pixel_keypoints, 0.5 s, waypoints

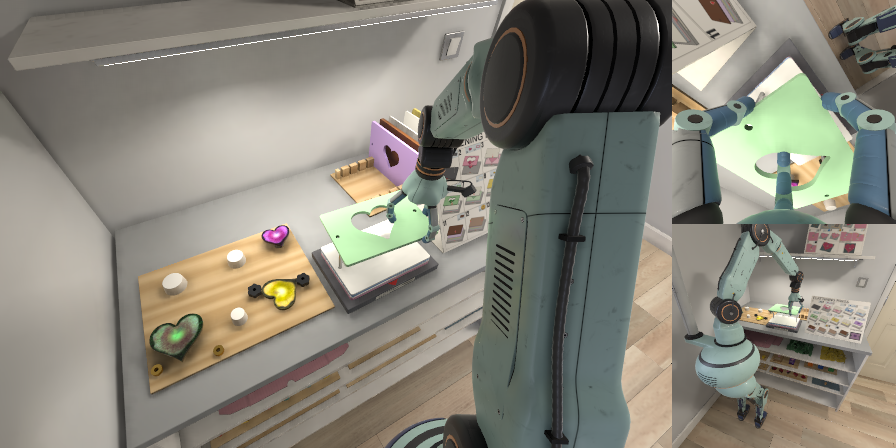R 192 -5 757, 0 69 73, -68 53 -51, 83, tips 0 -44 146, 45 26 147, -46 26 147. Base. Head -27 46. Camera 1561, 0 -69 -72

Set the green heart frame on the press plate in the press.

R590444520586487514569517518t500527492i462482488m539478487 E500501
